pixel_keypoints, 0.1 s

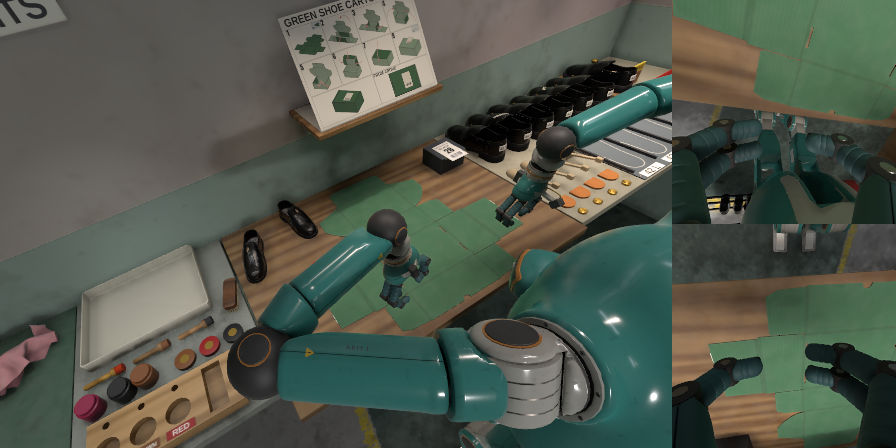R 475 -14 884, 0 69 73, -87 36 -33, 38, tips 0 -28 129, 12 27 131, -12 27 131. L 174 150 762, 35 60 71, 70 -68 23, 38, tips 0 28 130, 12 -27 131, -12 -27 131. Base. Camera 824, -14 -70 -70

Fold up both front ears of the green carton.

R694440501683485502667498499t500500500i500500500m500500500 L562552507576582510559602514t500499499i500500500m500500500 B500500500
